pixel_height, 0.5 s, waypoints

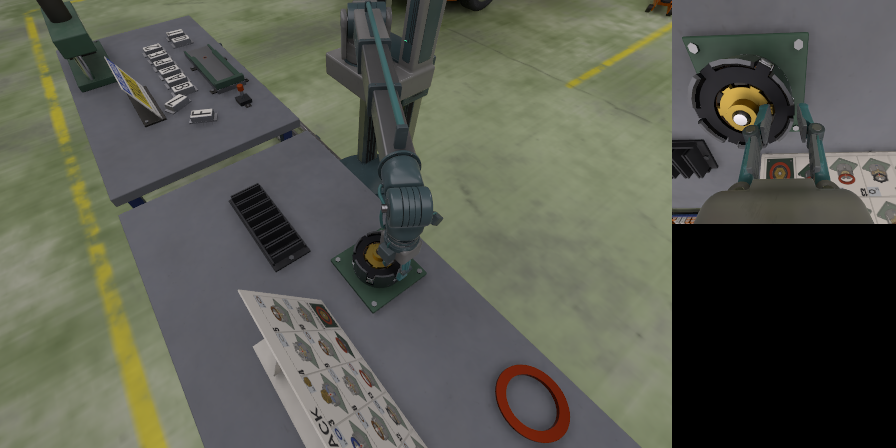R 125 649 346, 4 100 2, 59 0 -81, 34. Base. Camera 735, -2 81 59, 100 2 0

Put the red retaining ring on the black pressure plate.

R415273107498526484500 B500500500
